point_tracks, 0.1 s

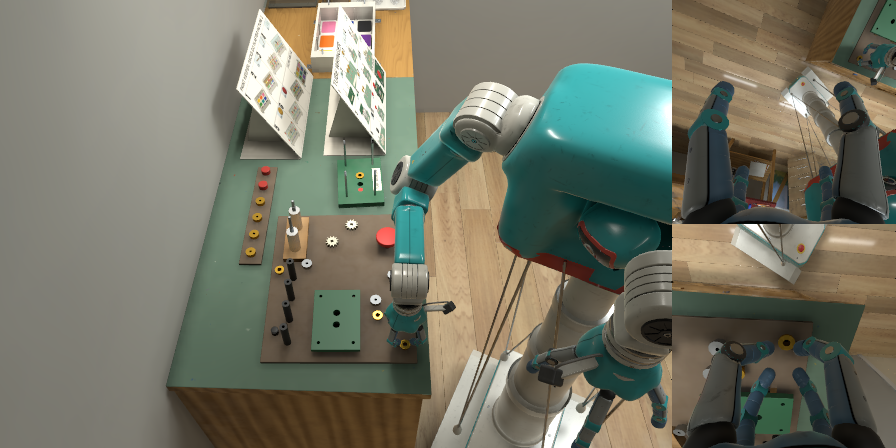R 153 244 1212, 6 63 78, -69 58 -42, 33, tips 0 -23 123, 23 0 123, 0 23 123, -23 0 123. L 313 204 662, 6 63 77, -87 -34 35, 126, tips 0 73 123, 73 0 123, 0 -73 123, -73 0 123. Base. Camera 1165, -6 -63 -77
0: (406.0, 305.1, 1.119)
1: (411.2, 324.8, 1.223)
2: (395.9, 340.7, 1.201)
3: (0.000, -0.023, 0.123)
4: (0.023, 0.000, 0.123)
5: (0.000, 0.023, 0.123)
6: (-0.023, 0.000, 0.123)
10: (628.2, 345.6, 0.570)
11: (532.9, 365.1, 0.688)
12: (657.9, 419.1, 0.637)
13: (0.000, 0.073, 0.123)
14: (0.073, 0.000, 0.123)
15: (0.000, -0.073, 0.123)
16: (-0.073, 0.000, 0.123)
base: (0.000, 0.000, 0.000)

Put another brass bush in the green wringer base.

0: (406.1, 308.8, 1.128)
1: (411.3, 327.9, 1.232)
2: (396.0, 343.9, 1.210)
3: (0.000, -0.024, 0.123)
6: (-0.024, 0.000, 0.123)
10: (628.3, 345.3, 0.570)
11: (532.9, 364.9, 0.688)
12: (658.0, 418.8, 0.637)
